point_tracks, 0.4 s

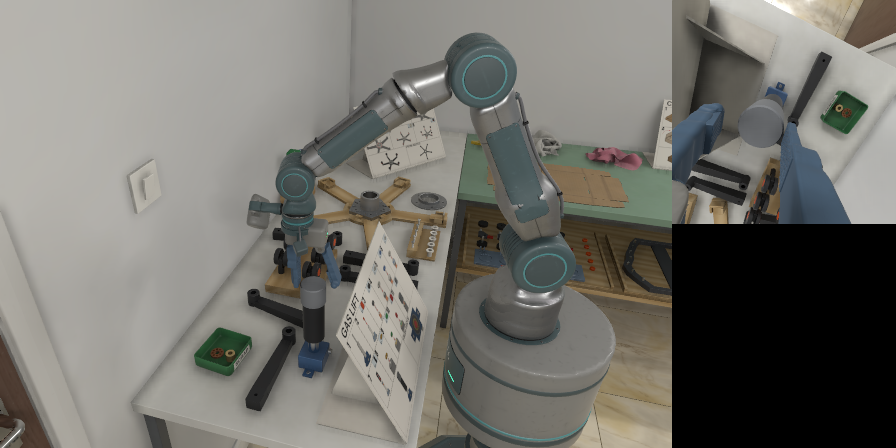R -79 121 1089, -1 85 52, -99 -10 13, 70. Base. Camera 908, 1 -86 -52
0: (297.4, 232.0, 1.026)
1: (319.1, 280.9, 1.083)
2: (278.8, 276.3, 1.095)
base: (0.000, 0.000, 0.000)

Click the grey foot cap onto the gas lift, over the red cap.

0: (308.9, 195.0, 0.981)
1: (335.9, 248.5, 1.036)
2: (284.3, 243.2, 1.050)
